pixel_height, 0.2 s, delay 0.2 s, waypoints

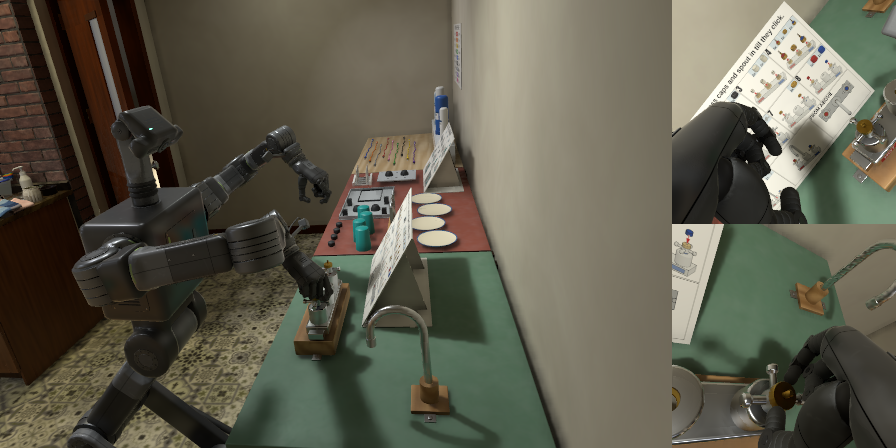R -120 617 1049, 0 100 0, 80 0 -61, 14, tips 20 26 107, 17 65 108, 7 45 63, -10 43 56, -22 42 51. L -112 455 1343, 0 100 0, -87 0 49, 19, tips 17 -23 107, 17 -71 108, 7 -43 74, -10 -40 66, -21 -39 60. Base. Camera 747, -4 36 93, 99 11 0

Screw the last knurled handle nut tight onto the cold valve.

R315300131500397500505t497496499i499506500m500499509r500497508l501498505 L315203292500500500499t500500500i500500500m500500499r500500499l500500500 B500500500
